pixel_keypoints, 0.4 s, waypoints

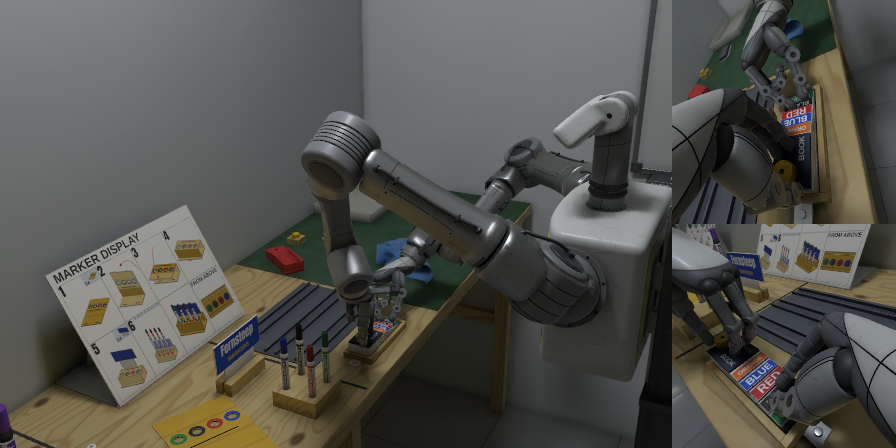R 116 211 1758, -1 95 -32, -100 1 5, 0, tips 17 39 134, 17 63 136, 7 47 80, -11 44 72. L 63 237 1657, 5 92 39, -8 39 -92, 36, tips 14 -24 134, 26 -77 135, 7 -76 135, -11 -43 72. Base. Camera 916, -3 -92 -39

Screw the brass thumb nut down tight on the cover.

R548561500552636500546636500t501503499i500500499m500499500r500500500 L523589499528671501522654497t500498500i500501500m500500500r500500500 B500500500
